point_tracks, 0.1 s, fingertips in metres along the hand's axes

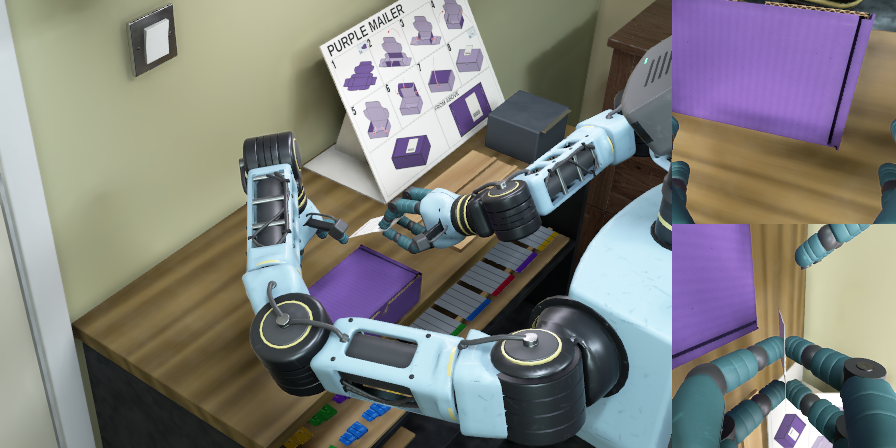R 91 -2 1574, -68 7 73, -39 -88 -28, 0, tips 19 -5 130, 19 7 130, -19 7 130, -19 -5 130. L -42 72 1514, 19 72 67, -48 66 -57, 112, tips 19 78 123, 19 -78 124, -19 -78 124, -19 78 123. Base. Camera 1879, 1 -80 -61
0: (454.7, 215.5, 1.487)
1: (396.9, 227.3, 1.577)
2: (392.1, 215.9, 1.571)
3 thumb: (0.019, -0.005, 0.130)
4 index: (0.019, 0.007, 0.130)
5 middle: (-0.019, 0.007, 0.130)
6 ring: (-0.019, -0.005, 0.130)
10: (288.3, 212.6, 1.433)
11: (283.6, 303.2, 1.476)
12: (328.2, 241.5, 1.551)
13 thumb: (0.019, 0.078, 0.123)
14 index: (0.019, -0.078, 0.124)
15 middle: (-0.019, -0.078, 0.124)
16 ring: (-0.019, 0.078, 0.123)
base: (0.000, 0.000, 0.000)

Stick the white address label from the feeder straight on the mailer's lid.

0: (441.2, 244.4, 1.439)
1: (382.2, 255.1, 1.529)
2: (377.1, 243.4, 1.523)
3 thumb: (0.019, 0.000, 0.128)
4 index: (0.019, -0.005, 0.125)
5 middle: (-0.019, -0.005, 0.125)
6 ring: (-0.019, 0.005, 0.125)
10: (301.8, 205.3, 1.447)
11: (284.7, 292.9, 1.492)
12: (337.2, 238.1, 1.565)
14 index: (0.019, -0.078, 0.123)
15 middle: (-0.019, -0.078, 0.123)
